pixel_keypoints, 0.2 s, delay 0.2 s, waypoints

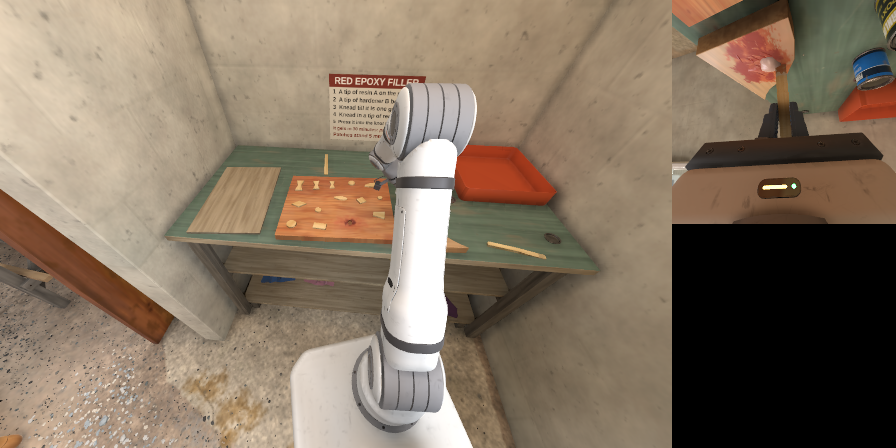R 296 -64 759, 68 64 35, 31 -69 66, 15. Base. Camera 627, 0 -68 -73

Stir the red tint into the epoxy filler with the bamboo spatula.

R564439486585479491586473482 B500500500
